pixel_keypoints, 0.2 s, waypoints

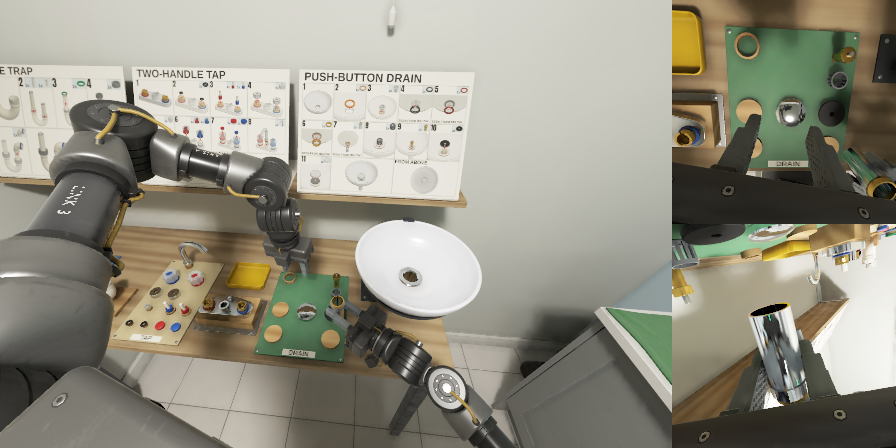R -1 214 643, -77 -40 50, -64 49 -59, 32. L -110 122 677, 6 68 73, 96 17 -23, 46. Base. Head 21 40. Camera 1469, 0 -77 -64

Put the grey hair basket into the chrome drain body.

R550681477520620489508635504 L468532564484575553463569547 E500500
